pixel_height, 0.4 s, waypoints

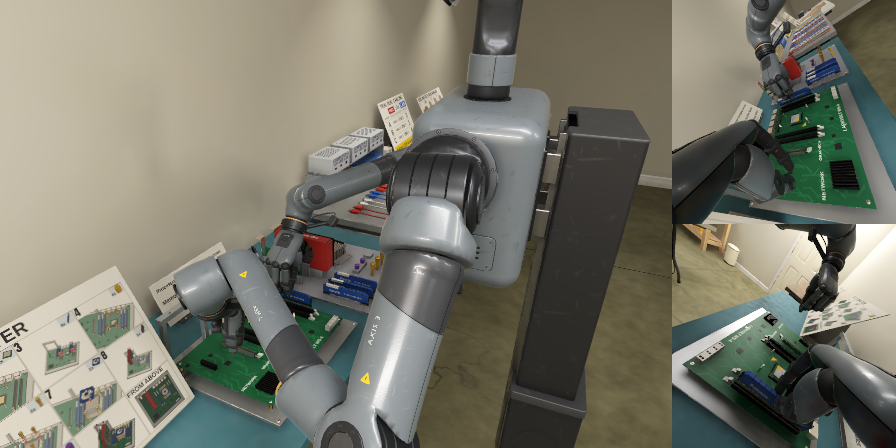R -117 629 968, -1 100 -3, -44 -3 -90, 1, tips 17 38 123, 24 56 125, 6 55 124, -14 43 56. L -194 585 709, 0 100 -1, 6 -1 -100, 0, tips 16 -36 124, 24 -57 125, 6 -44 75, -13 -40 67. Base. Camera 702, 0 43 90, 100 0 0

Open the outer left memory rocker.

R288290062499498500499t503525489i499486494m500489495r500499500 L233341117501501499500t500500500i500499500m500500500r500500499 B500500500
